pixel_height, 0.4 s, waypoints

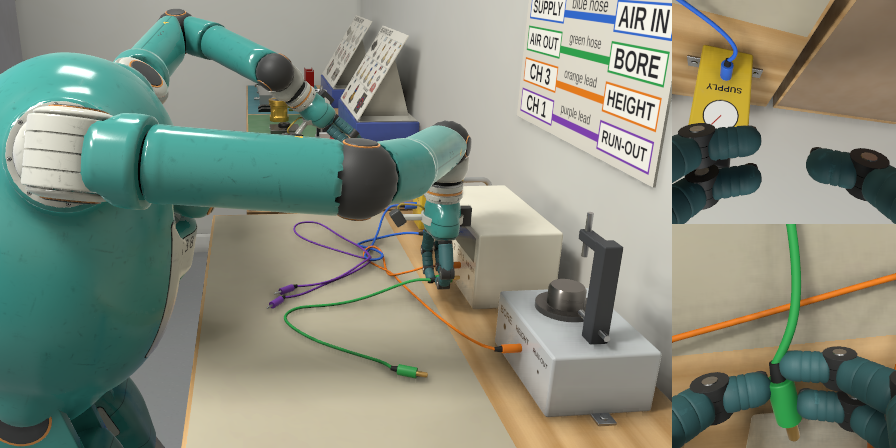R 175 476 1043, 1 100 2, -7 -2 100, 7, tips 0 -15 129, 12 6 131, -12 13 130. L 40 340 1441, 66 68 32, -41 -4 91, 23, tips 0 20 129, 12 -20 131, -12 -19 130. Base. Camera 512, 1 34 94, 100 -2 0

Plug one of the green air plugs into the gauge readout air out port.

R439282036501513500493t500513493i500488493m500491495 L351144173t500501500i500500500m500500500 B500500500
